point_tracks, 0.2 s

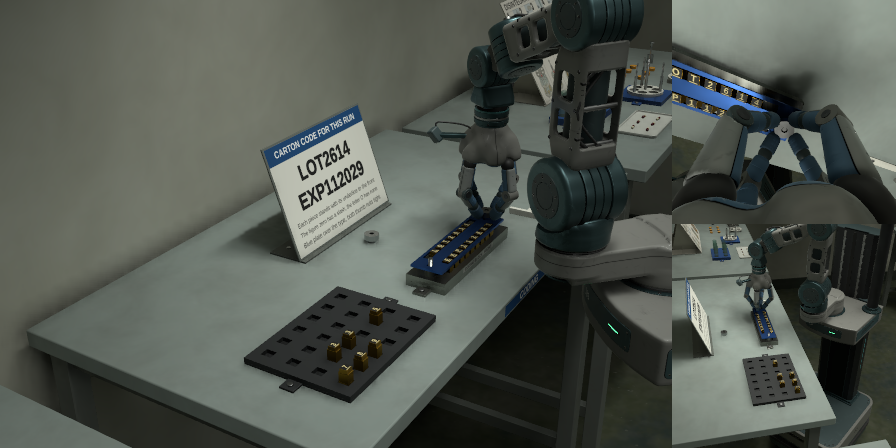R 272 -31 1580, 3 91 42, 82 -26 50, 24, tips 0 -21 157, 22 0 157, 0 22 157, -21 0 157. Base. Camera 1604, -3 -91 -42
0: (488.9, 143.2, 1.530)
1: (476.7, 208.9, 1.570)
2: (494.5, 202.9, 1.591)
3: (0.000, -0.021, 0.157)
4: (0.022, 0.000, 0.157)
5: (0.000, 0.022, 0.157)
6: (-0.021, 0.000, 0.157)
base: (0.000, 0.000, 0.000)

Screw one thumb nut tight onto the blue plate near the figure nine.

0: (488.8, 139.8, 1.528)
1: (474.1, 206.4, 1.565)
2: (496.7, 199.1, 1.592)
3: (0.000, -0.029, 0.157)
4: (0.030, 0.000, 0.157)
5: (0.000, 0.030, 0.157)
6: (-0.030, 0.000, 0.157)
